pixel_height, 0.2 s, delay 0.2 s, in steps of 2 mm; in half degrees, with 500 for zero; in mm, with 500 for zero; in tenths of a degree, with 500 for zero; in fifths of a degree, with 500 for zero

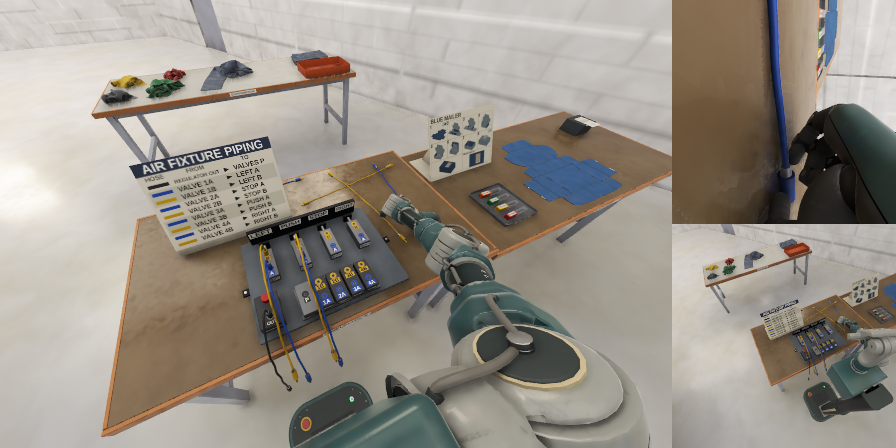R 369 702 508, 49 69 -53, 75 -2 67, 15, tips 16 26 106, 17 68 108, 6 43 74, -10 40 66, -22 39 59. Base. Head -23 50. Camera 1563, 0 77 63, 100 0 0

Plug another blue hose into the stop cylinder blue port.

R431237429500500500496t501503501i501496500m500500500l500500500 E500499
